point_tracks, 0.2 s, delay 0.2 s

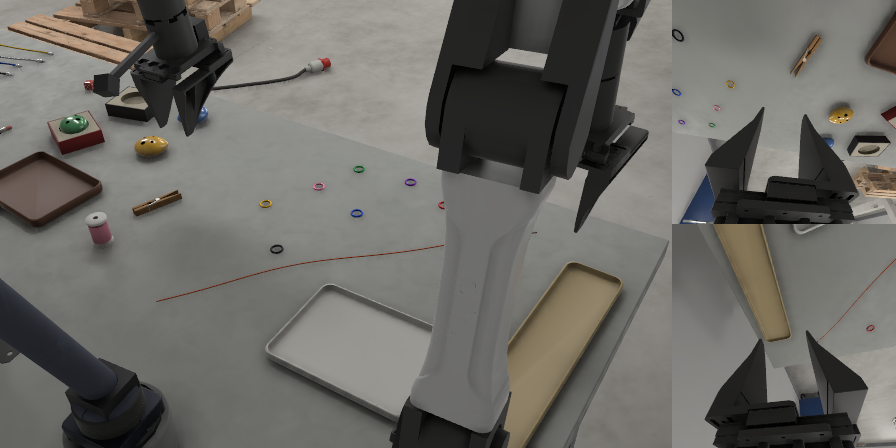R 226 -13 714, 10 78 62, -76 -35 55, 55. L -223 -139 942, 14 73 67, -82 -30 50, 49. Camera 576, -5 -79 -61
0: (564.4, 109.8, 0.639)
1: (586.1, 223.1, 0.693)
2: (519.0, 199.0, 0.735)
10: (145.0, 43.6, 0.862)
11: (156.1, 116.9, 0.960)
12: (191.2, 128.1, 0.925)

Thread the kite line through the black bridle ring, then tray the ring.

0: (547.9, 107.8, 0.693)
1: (562.8, 214.4, 0.746)
2: (519.4, 188.2, 0.791)
10: (182.7, 75.3, 0.824)
11: (201.3, 145.0, 0.923)
12: (227.6, 158.5, 0.891)
